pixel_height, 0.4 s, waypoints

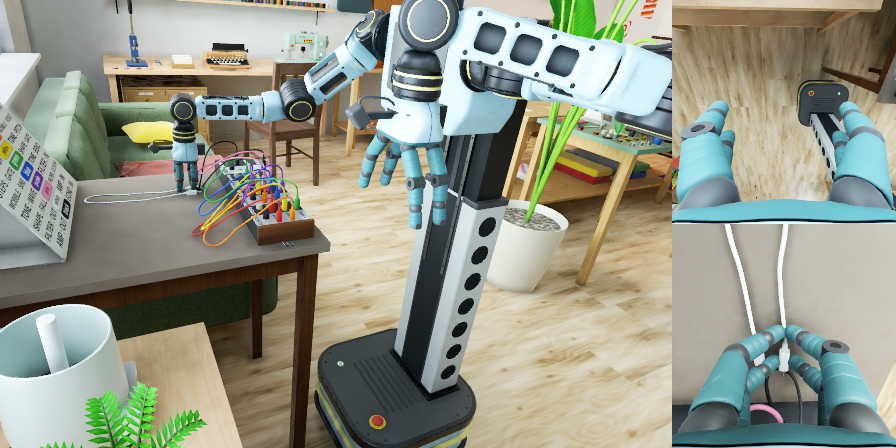R -385 509 1163, -4 100 -1, -41 0 91, 0, tips 19 -6 132, 19 8 132, -19 11 131, -19 -12 131. L 106 234 553, 0 100 0, -43 0 90, 112, tips 19 66 131, 19 -66 131, -19 -66 131, -19 66 131. Base. Camera 525, 4 46 89, 100 -8 0

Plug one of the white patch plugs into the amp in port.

R185178034500500498500t500524485i500466477m500470481r500530482 L396194291500500500500 B500500500
